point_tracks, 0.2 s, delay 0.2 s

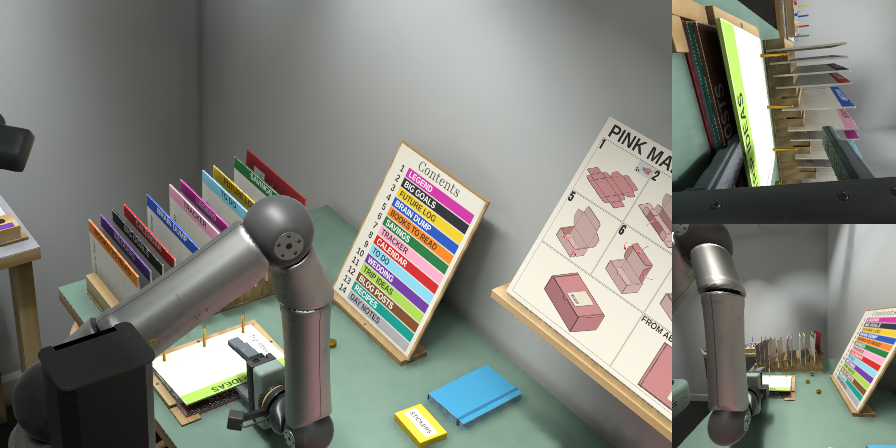R -168 240 1852, -56 -36 74, -1 -90 -45, 73. Camera 1282, 6 -84 -54
0: (273.4, 397.5, 1.763)
1: (238.1, 386.5, 1.873)
2: (235.1, 340.6, 1.831)

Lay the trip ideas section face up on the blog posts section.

0: (285.0, 389.0, 1.723)
1: (247.9, 381.5, 1.833)
2: (241.7, 334.5, 1.792)
